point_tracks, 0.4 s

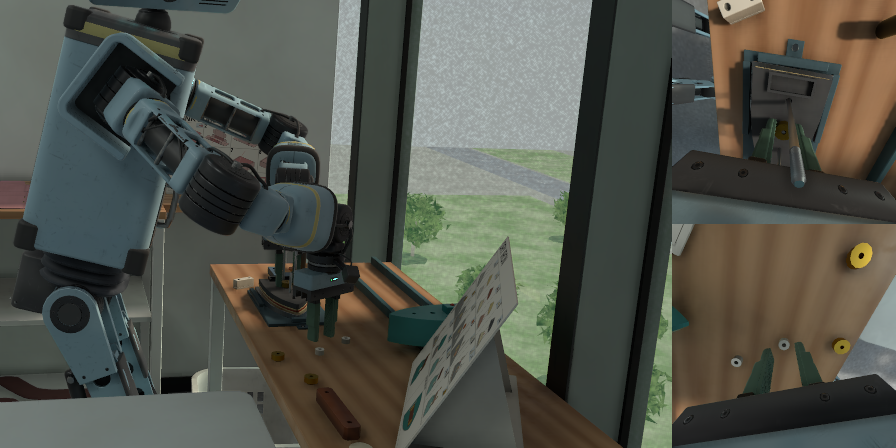R -27 198 1665, -6 97 21, -70 11 -71, 31. L -105 121 1938, -7 97 21, 98 3 20, 23. Base. Camera 1394, 6 -97 -21
0: (324.0, 267.8, 1.639)
1: (329.9, 328.4, 1.682)
2: (310.3, 333.9, 1.647)
10: (289.0, 224.9, 1.913)
11: (295.8, 280.0, 1.942)
12: (275.7, 279.7, 1.934)
base: (0.000, 0.000, 0.000)

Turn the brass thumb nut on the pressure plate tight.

0: (323.1, 280.8, 1.644)
1: (329.0, 340.9, 1.688)
2: (309.4, 346.6, 1.652)
10: (289.4, 225.0, 1.912)
11: (299.0, 280.1, 1.943)
12: (273.4, 279.7, 1.933)
